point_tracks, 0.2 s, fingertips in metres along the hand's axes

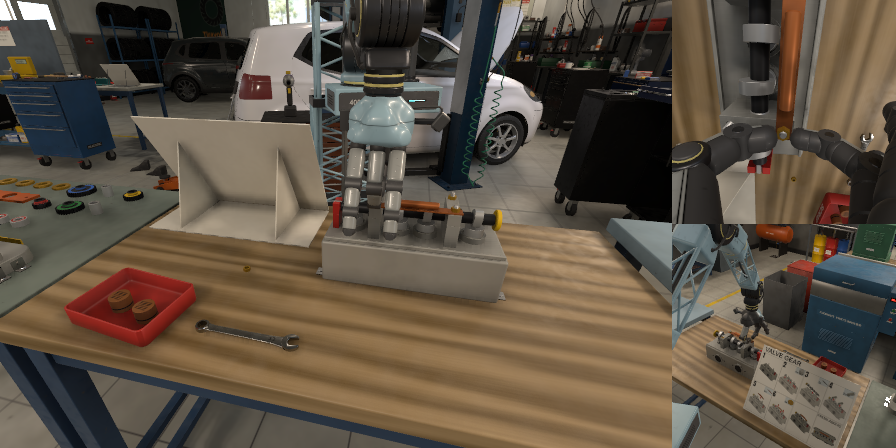R 72 -42 576, 1 88 48, -20 47 -86, 12, tips 0 -19 157, 30 108 169, 0 16 159, -30 108 169. Base. Camera 394, 0 -88 -47
0: (379.7, 130.2, 0.518)
1: (376.5, 195.4, 0.589)
2: (374.7, 202.8, 0.562)
3 thumb: (0.000, -0.019, 0.157)
4 index: (0.030, 0.108, 0.169)
5 middle: (0.000, 0.016, 0.159)
6 ring: (-0.030, 0.108, 0.169)
base: (0.000, 0.000, 0.000)

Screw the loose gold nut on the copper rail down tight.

0: (380.0, 130.3, 0.518)
1: (372.5, 195.3, 0.590)
2: (378.3, 203.0, 0.562)
3 thumb: (0.000, -0.018, 0.157)
4 index: (0.030, 0.122, 0.159)
5 middle: (0.000, 0.017, 0.160)
6 ring: (-0.030, 0.122, 0.159)
